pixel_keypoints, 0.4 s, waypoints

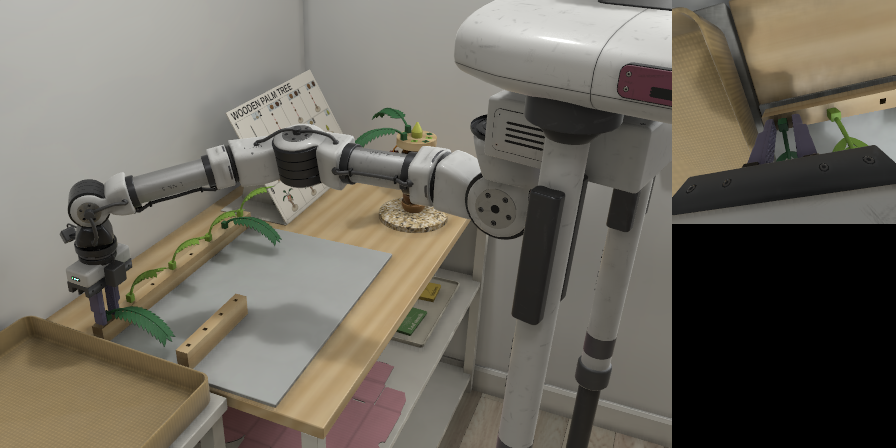R -416 162 1250, -3 88 48, 42 -43 80, 24. Base. Camera 774, -1 -89 -46

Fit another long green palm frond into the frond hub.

R263546499268635507275625492
